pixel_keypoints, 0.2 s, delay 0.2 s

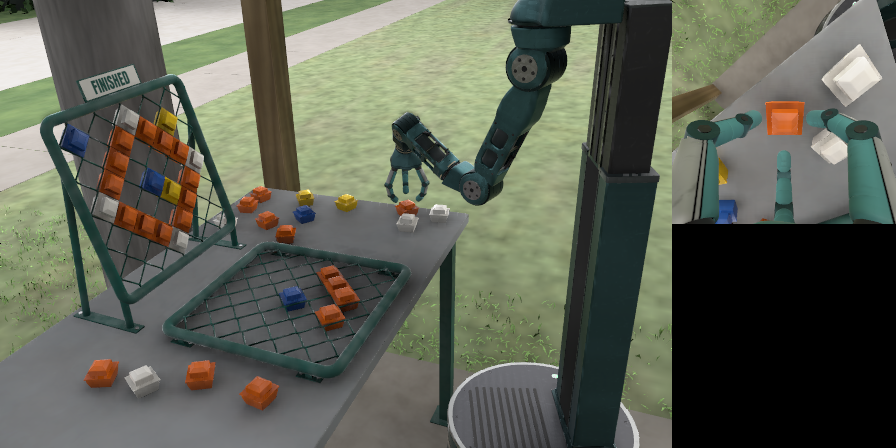R 212 -88 1854, 7 90 43, -4 44 -90, 60, tips 0 -38 152, 33 19 152, -33 19 152. Base. Camera 803, -7 -90 -43

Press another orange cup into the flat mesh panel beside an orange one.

R569412506569463497570472515t500514500i486491500m510494500
